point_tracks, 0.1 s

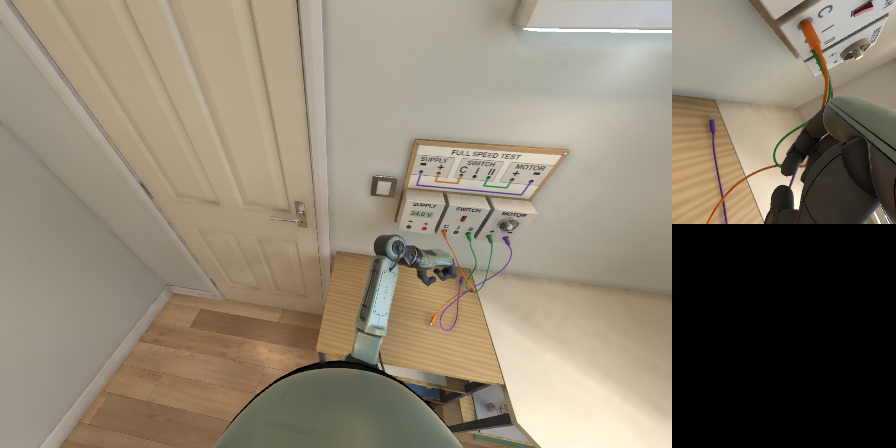R 347 189 757, 40 82 42, 89 -46 5, 4, tips 22 40 129, 24 73 131, 8 53 89, -14 48 79. Base. Camera 854, 0 -71 -70
0: (430.1, 252.1, 0.706)
1: (434.7, 280.7, 0.756)
2: (440.9, 277.4, 0.757)
3: (0.022, 0.040, 0.129)
4: (0.024, 0.073, 0.131)
5: (0.008, 0.053, 0.089)
6: (-0.014, 0.048, 0.079)
base: (0.000, 0.000, 0.000)

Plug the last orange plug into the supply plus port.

0: (434.6, 256.1, 0.713)
1: (436.3, 286.3, 0.758)
2: (441.1, 282.5, 0.766)
3: (0.021, 0.040, 0.129)
